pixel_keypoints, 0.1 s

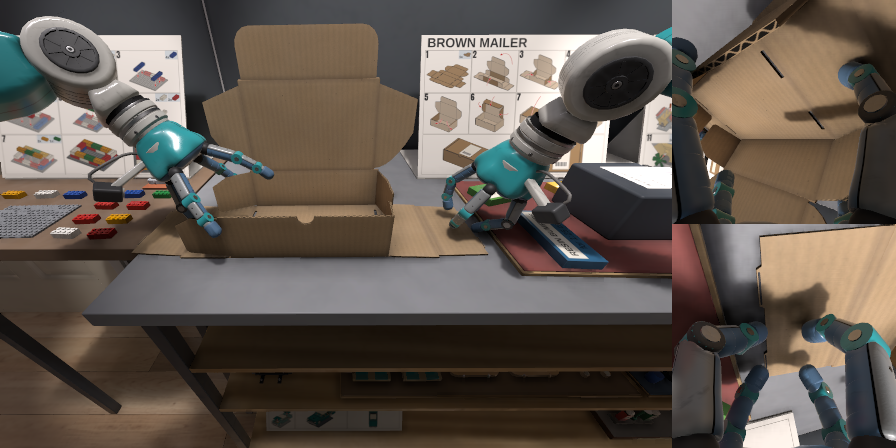R 208 -15 398, -25 60 76, -66 -68 32, 39, tips 0 -26 123, 27 0 123, 0 27 123, -27 0 123. L -160 -33 373, 59 65 48, -80 55 23, 119, tips 0 59 126, 79 0 120, 0 -74 123, -76 0 122. Base. Head 0 36. Camera 240, 0 -81 -58

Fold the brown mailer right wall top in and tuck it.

R678397507635506503603466507t500499500i500500500m500501500r500500500 L323388529365518523429437521t500515496i494500502m500500500r503500501 B500500500 E500500
